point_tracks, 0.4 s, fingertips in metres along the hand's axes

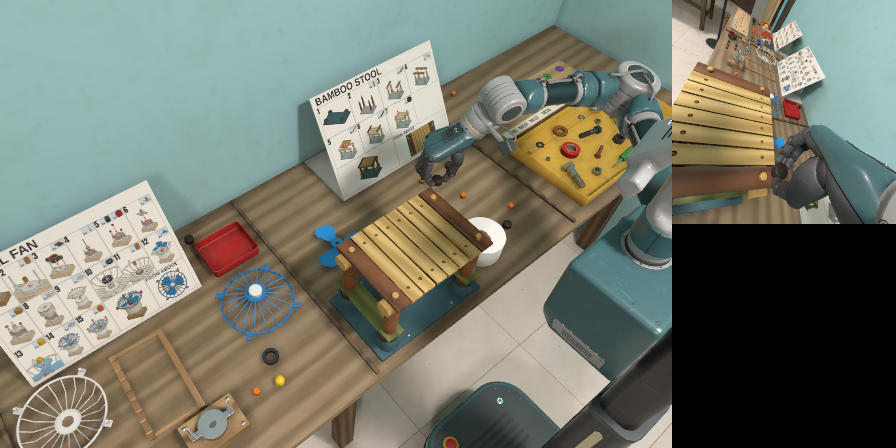R 224 -101 1208, -1 60 80, -99 11 -9, 17, tips 15 29 124, 24 62 125, 6 62 125, -10 42 56, -22 42 51. Base. Camera 1181, 0 -61 -80
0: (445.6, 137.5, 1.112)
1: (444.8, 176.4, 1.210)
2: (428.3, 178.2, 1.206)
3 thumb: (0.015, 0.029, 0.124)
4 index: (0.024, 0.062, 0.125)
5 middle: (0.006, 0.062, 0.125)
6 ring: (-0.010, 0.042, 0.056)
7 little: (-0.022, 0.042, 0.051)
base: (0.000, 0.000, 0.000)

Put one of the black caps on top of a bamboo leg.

0: (445.0, 139.8, 1.116)
1: (440.8, 178.8, 1.213)
2: (431.0, 179.8, 1.211)
3 thumb: (0.016, 0.040, 0.121)
4 index: (0.023, 0.057, 0.124)
5 middle: (0.005, 0.056, 0.123)
